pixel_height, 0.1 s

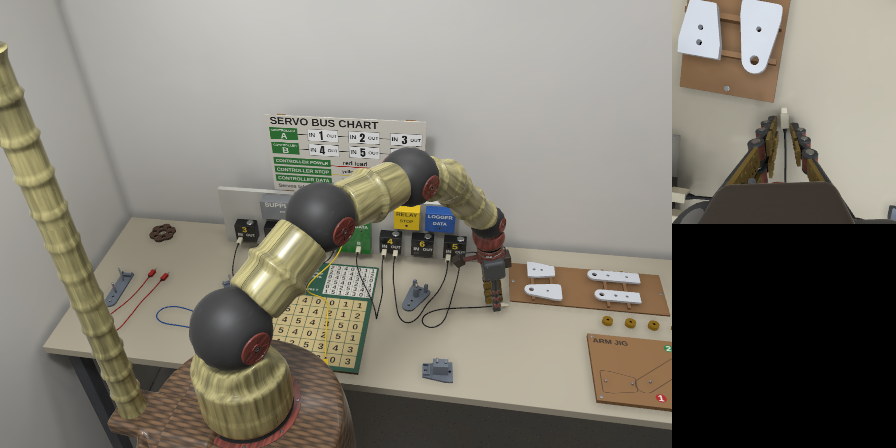R 353 1241 1175, 17 99 0, 3 0 -100, 20. Base. Camera 1264, -3 63 77, 100 5 0

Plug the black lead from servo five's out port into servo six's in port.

R494301021500500500480 B500500500
